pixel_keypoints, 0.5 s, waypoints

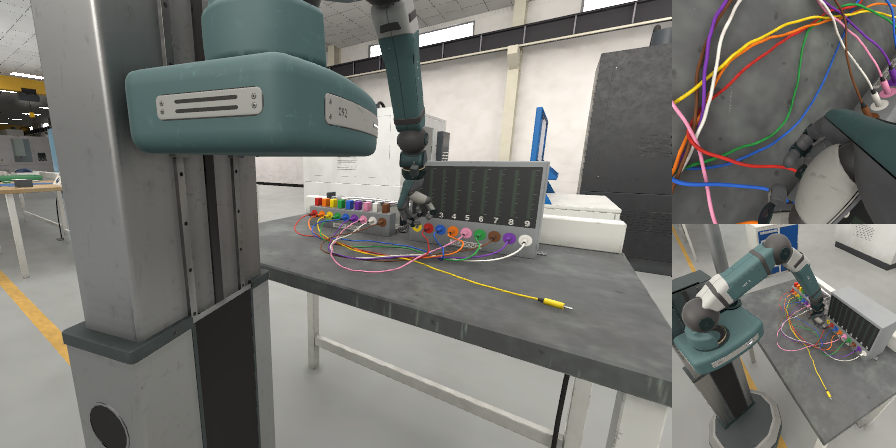R 256 -3 888, 63 78 4, -58 44 69, 12, tips 17 28 107, 17 66 108, 6 43 74. Base. Camera 260, 0 -98 -20

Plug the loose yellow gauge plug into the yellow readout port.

R593456380625514348616518374t500500500i500501500m500500500 B500500500
